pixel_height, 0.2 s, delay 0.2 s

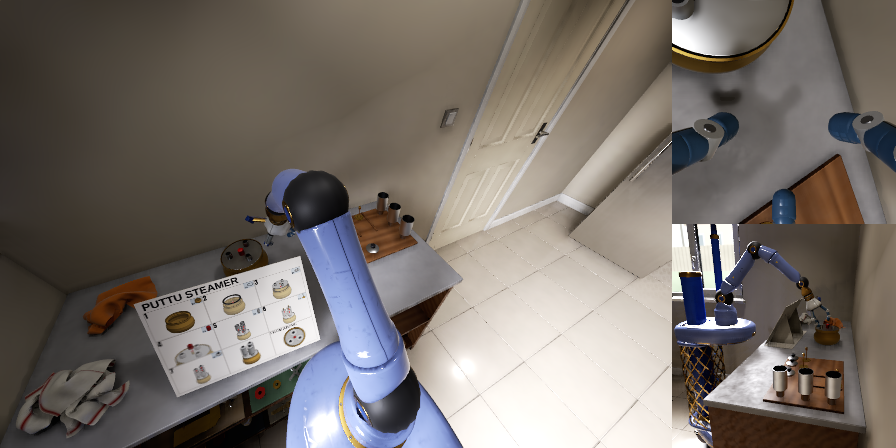R -221 606 599, -24 89 39, 47 -25 85, 69, tips 0 -43 147, 36 21 147, -36 21 147. Base. Camera 785, 0 68 73, 100 0 0

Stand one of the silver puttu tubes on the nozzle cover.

R303227185512520505501t500500500i500500500m500500500 B500500500
